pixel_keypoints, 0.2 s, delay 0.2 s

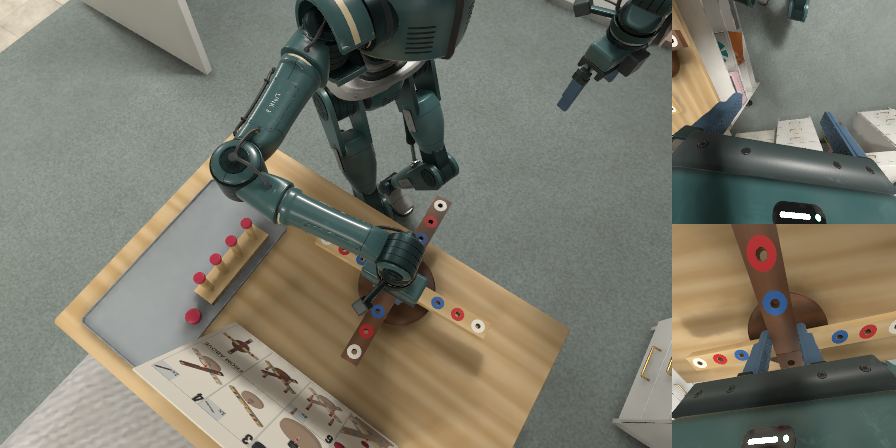R 105 136 871, 2 41 91, -85 -48 24, 36. L 470 -253 817, 2 40 91, 83 -52 21, 110. Base. Camera 965, -2 -40 -91

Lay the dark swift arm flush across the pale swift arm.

R558580520562614519542598516 L787221500 B500500500
